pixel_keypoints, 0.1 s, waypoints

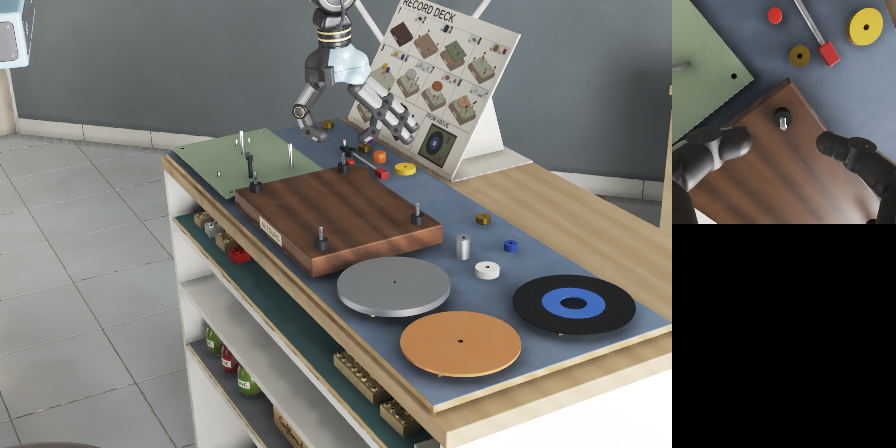R 12 -158 1935, 8 90 43, 97 2 -23, 56, tips 0 -40 164, 30 125 157, 0 39 167, -30 124 157. Base. Camera 795, -4 -90 -42

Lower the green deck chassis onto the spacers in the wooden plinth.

R495270499477363502526364498t500490512i500500500m500510511r500500500 B500500500
